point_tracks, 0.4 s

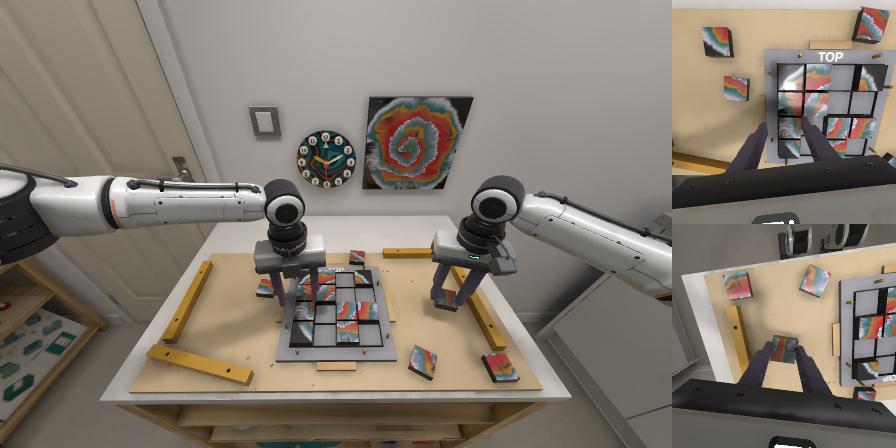R 254 164 513, 0 79 62, -96 -17 21, 45. L -87 170 520, 0 79 61, 99 -9 13, 62. Base. Head 0 38. Camera 1368, 0 -79 -61
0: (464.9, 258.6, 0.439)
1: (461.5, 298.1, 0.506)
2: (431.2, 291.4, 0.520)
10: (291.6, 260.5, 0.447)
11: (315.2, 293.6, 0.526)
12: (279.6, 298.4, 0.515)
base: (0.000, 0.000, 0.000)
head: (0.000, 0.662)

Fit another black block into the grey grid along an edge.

0: (411.4, 267.4, 0.418)
1: (410.1, 298.7, 0.502)
2: (389.5, 309.0, 0.482)
10: (273.2, 239.9, 0.492)
11: (294.8, 267.1, 0.587)
12: (266.4, 284.1, 0.544)
head: (-0.002, 0.662)
